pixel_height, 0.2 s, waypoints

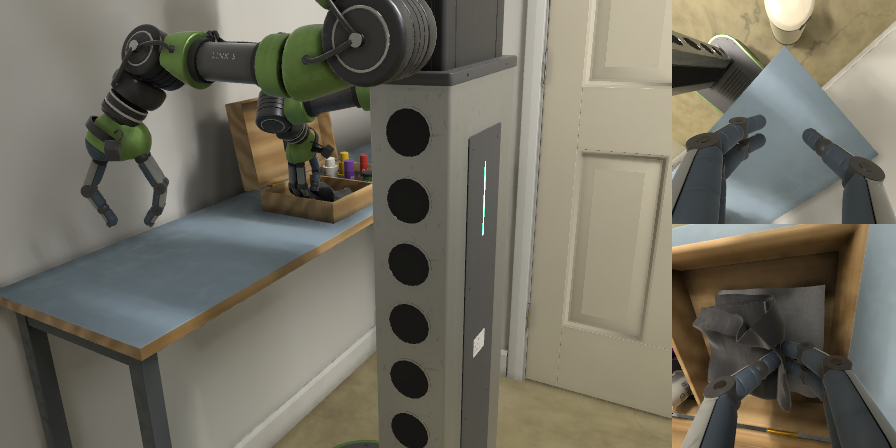R -78 403 1372, 8 98 15, -53 17 -83, 0, tips 0 -11 145, 12 4 146, -12 7 147. L -320 280 883, 0 100 1, -99 0 -12, 40, tips 0 29 146, 12 -28 147, -12 -27 147. Base. Camera 443, -1 33 94, 100 4 0

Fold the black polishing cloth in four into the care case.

R307189050527496487500t500521489i500485493m500484492 L130214163499502500499t500499500i500499500m500500500 B500500500
